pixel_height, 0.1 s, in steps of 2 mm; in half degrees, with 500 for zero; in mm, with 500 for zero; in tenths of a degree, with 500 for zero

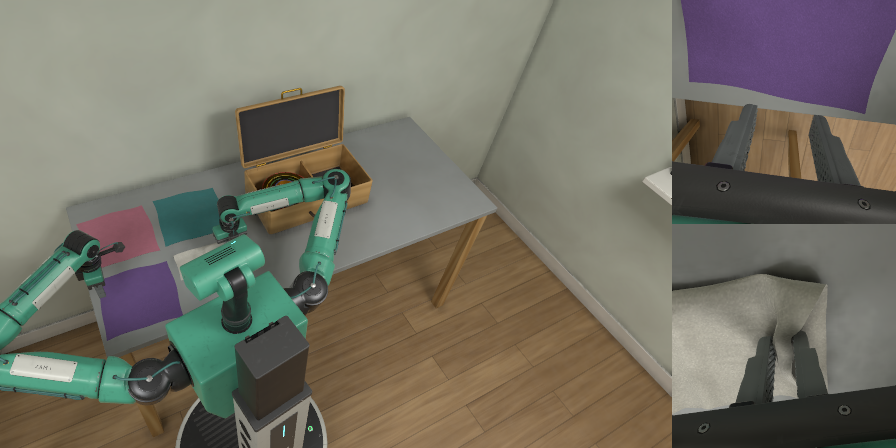R -229 1475 1154, -1 100 0, 86 1 50, 16. L -589 1375 886, 0 100 0, 44 0 -90, 44. Base. Camera 2293, 8 75 66, 99 -11 0

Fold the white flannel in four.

R231246409500500500516 L099286459 B500500500
